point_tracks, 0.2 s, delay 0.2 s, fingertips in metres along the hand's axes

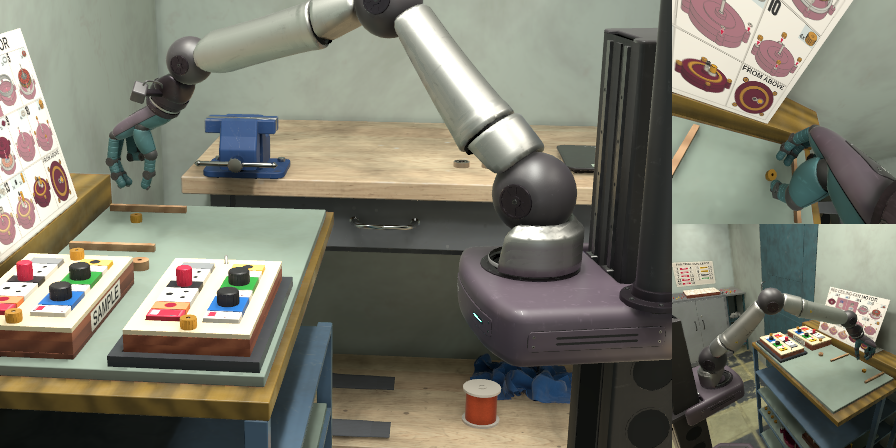R -340 -74 1805, 1 96 28, -89 -12 44, 27, tips 15 26 124, 24 68 125, 7 68 125, -10 40 66, -22 39 59. Base. Camera 547, 0 -96 -29
0: (129.4, 109.0, 1.771)
1: (145.0, 180.8, 1.795)
2: (122.4, 177.8, 1.816)
3 thumb: (0.015, 0.026, 0.124)
4 index: (0.024, 0.068, 0.125)
5 middle: (0.007, 0.068, 0.125)
6 ring: (-0.010, 0.040, 0.066)
7 little: (-0.022, 0.039, 0.059)
base: (0.000, 0.000, 0.000)

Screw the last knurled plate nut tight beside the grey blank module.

0: (129.7, 131.9, 1.805)
1: (145.2, 202.0, 1.830)
2: (122.3, 198.8, 1.849)
3 thumb: (0.014, 0.026, 0.124)
5 middle: (0.006, 0.067, 0.126)
